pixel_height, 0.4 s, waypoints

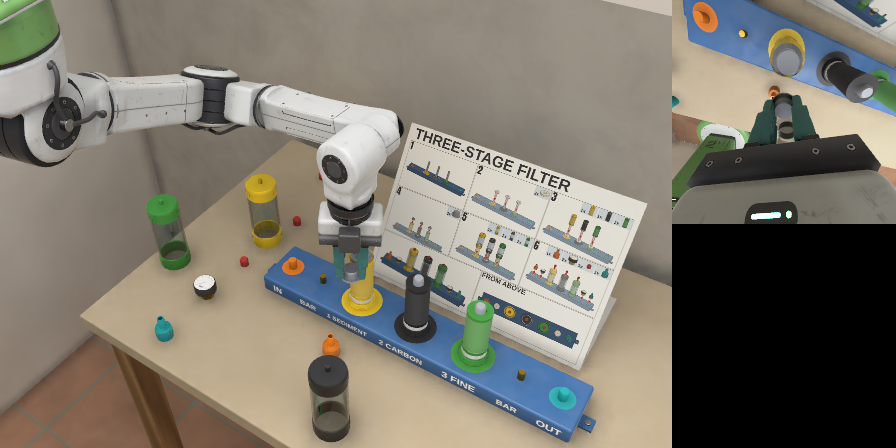R -1 828 797, -1 100 0, 100 1 -7, 24. Base. Camera 1002, -2 68 74, 100 3 0

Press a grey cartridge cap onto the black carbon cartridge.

R406260195500500499488 B500500500
